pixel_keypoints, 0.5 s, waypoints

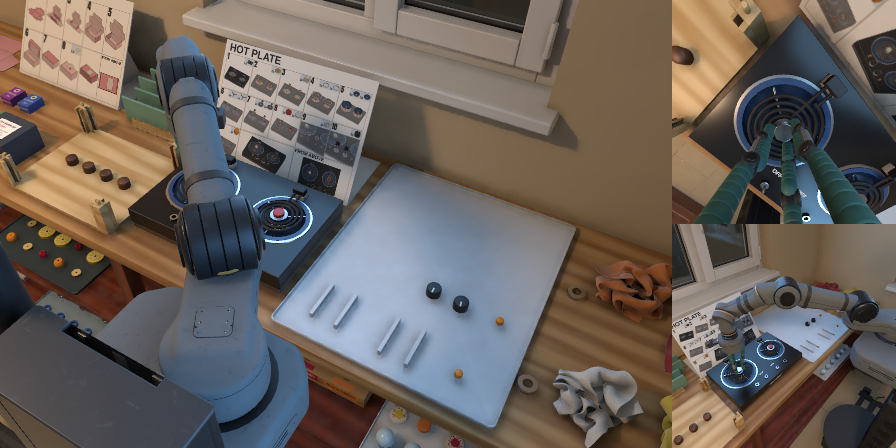R -309 -109 1373, -2 71 70, 51 -60 62, 29. Base. Camera 982, 1 -71 -70

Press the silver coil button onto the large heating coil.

R358366502360436504372421500 B500500500
